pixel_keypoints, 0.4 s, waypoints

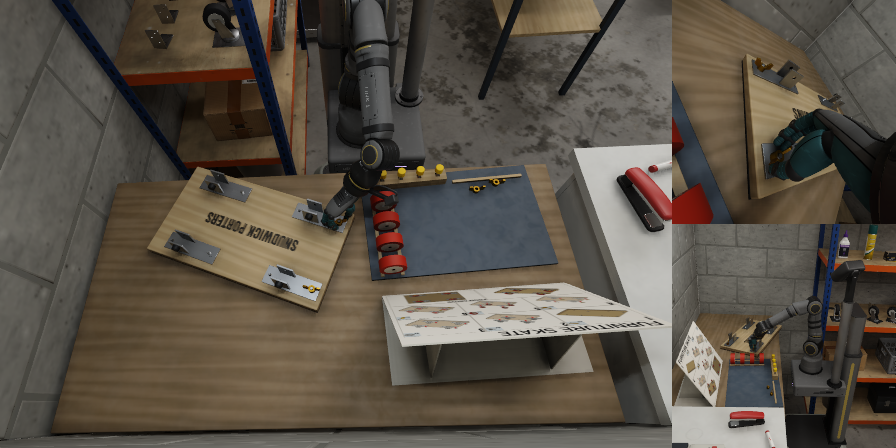R 11 -5 941, 5 44 90, -90 42 -15, 21, tips 7 21 105, 20 54 105, 6 56 106. Base. Camera 890, -5 -44 -90

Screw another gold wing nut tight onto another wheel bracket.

R501458500509490499498500500t521507497i500507500m496497496 B500500500
